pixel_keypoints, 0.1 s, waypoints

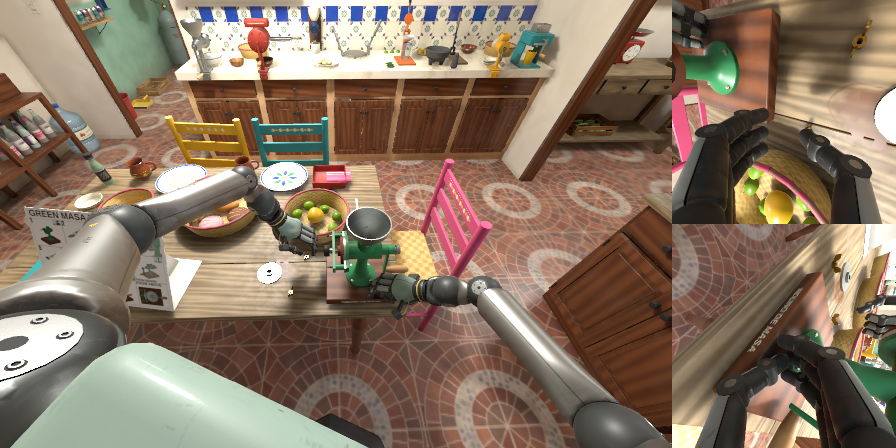R 127 208 811, -66 18 73, -58 -74 -34, 0, tips 0 -3 141, 23 2 146, 0 10 148, -23 2 146. L -101 84 863, 47 63 62, -88 34 32, 34, tips 0 26 145, 23 -25 147, 0 -25 147, -23 -25 147. Base. Camera 782, 0 -68 -73

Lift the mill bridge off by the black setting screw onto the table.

R573601507541603506537597505t500494502i500499500m500497499r500500500 L440512492462545487477530466t500508500i500493500m500493500r500493500 B500500500
